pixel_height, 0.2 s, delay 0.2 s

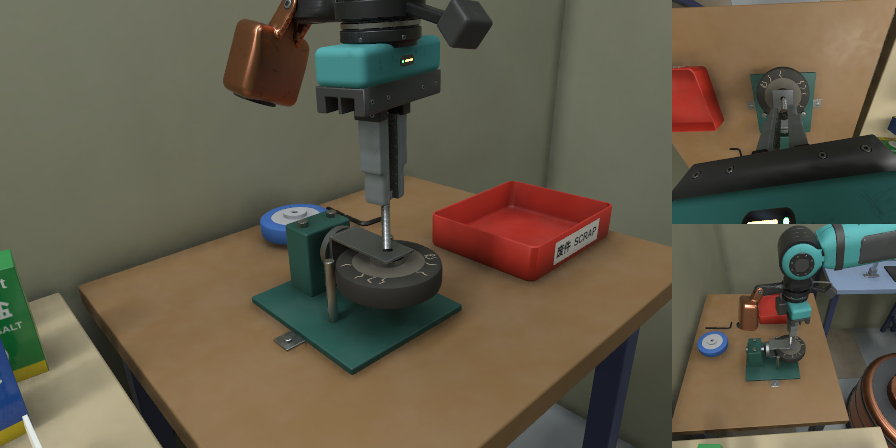R 34 148 432, 0 100 0, -64 0 -77, 12. Camera 296, -2 39 92, 100 6 0

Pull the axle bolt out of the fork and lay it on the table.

R319217139500513500488
